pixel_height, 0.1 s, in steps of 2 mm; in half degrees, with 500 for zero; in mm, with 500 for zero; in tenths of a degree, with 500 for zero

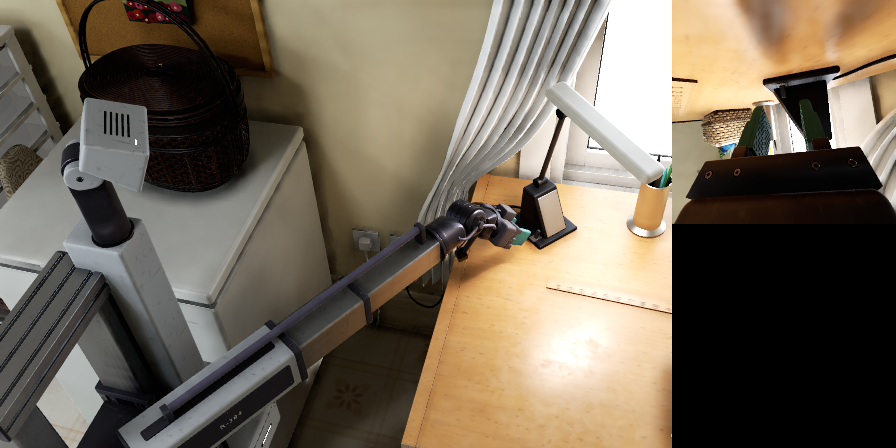R 257 1256 1177, 65 67 37, -49 0 87, 38. Base. Camera 2084, -8 71 70, 99 12 0

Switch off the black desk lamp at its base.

R517233407493499512483 B500500500
